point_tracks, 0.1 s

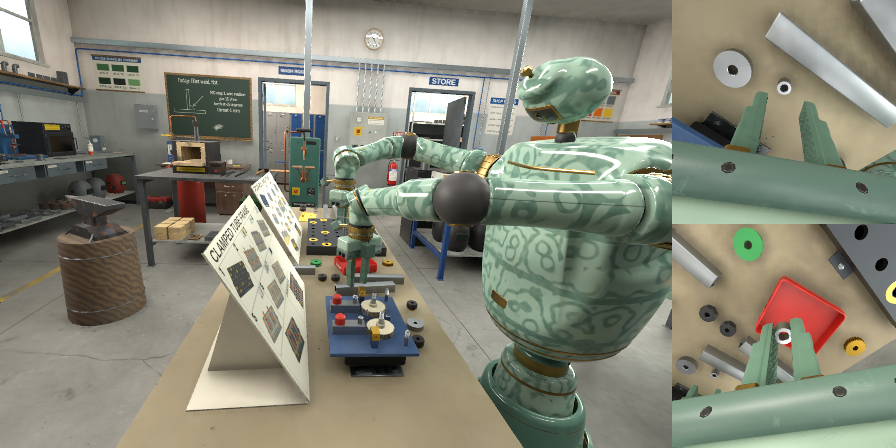R 20 4 1013, -5 96 27, 46 -22 86, 14. L 56 149 816, -5 97 25, 83 -10 55, 32. Base. Camera 1264, 5 -96 -27
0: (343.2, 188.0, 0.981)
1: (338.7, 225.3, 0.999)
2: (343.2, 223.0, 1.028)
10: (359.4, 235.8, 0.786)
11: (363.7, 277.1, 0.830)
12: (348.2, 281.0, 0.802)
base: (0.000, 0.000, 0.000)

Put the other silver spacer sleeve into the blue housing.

0: (343.2, 188.0, 0.981)
1: (339.7, 224.8, 1.005)
2: (342.4, 223.4, 1.022)
10: (358.9, 239.7, 0.789)
11: (363.2, 280.6, 0.833)
12: (347.8, 284.6, 0.805)
